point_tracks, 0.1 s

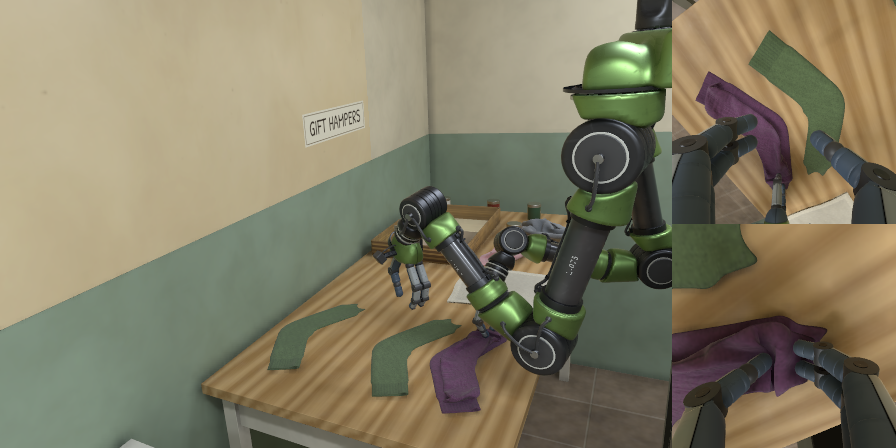R 403 274 1383, 8 95 29, 83 -22 51, 22, tips 0 -21 145, 12 18 146, -12 18 146. L 164 165 1220, 8 95 29, -45 -22 86, 52, tips 0 35 145, 12 -35 147, -12 -34 147. Base. Camera 1500, -8 -95 -29
0: (490.3, 286.2, 1.349)
1: (484.6, 331.4, 1.373)
2: (495.6, 326.2, 1.394)
3: (0.000, -0.021, 0.145)
4: (0.012, 0.018, 0.146)
5: (-0.012, 0.018, 0.146)
10: (404.7, 245.6, 1.186)
11: (398.0, 289.7, 1.252)
12: (416.0, 300.5, 1.189)
13: (0.000, 0.035, 0.145)
14: (0.012, -0.035, 0.147)
15: (-0.012, -0.034, 0.147)
base: (0.000, 0.000, 0.000)

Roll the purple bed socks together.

0: (490.3, 283.8, 1.347)
1: (482.1, 330.3, 1.366)
2: (498.2, 322.7, 1.397)
3: (0.000, -0.032, 0.146)
4: (0.012, 0.031, 0.147)
5: (-0.012, 0.030, 0.147)
10: (404.7, 245.6, 1.186)
11: (398.0, 289.7, 1.252)
12: (415.9, 300.5, 1.189)
14: (0.012, -0.034, 0.147)
